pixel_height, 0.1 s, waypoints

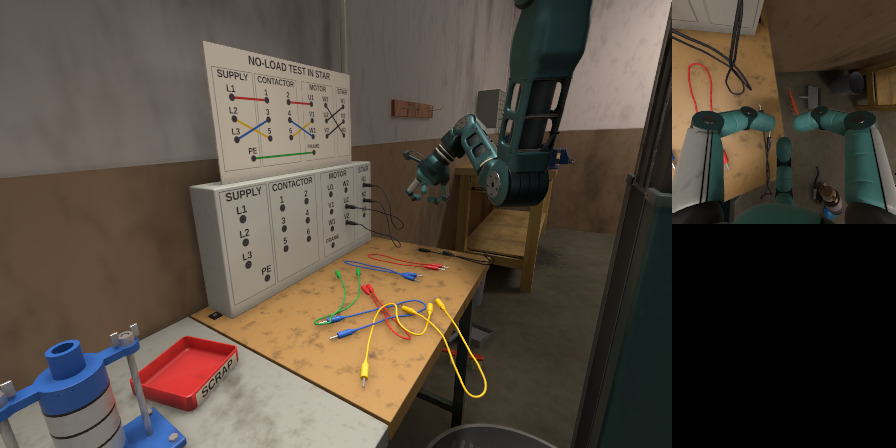R 266 199 967, -8 82 57, 94 -14 32, 24, tips 0 -20 136, 18 10 137, -18 11 136. Base. Camera 381, -1 27 96, 100 4 0

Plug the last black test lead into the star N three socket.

R430213134467537538501t500500500i500500500m499500500 B500500500
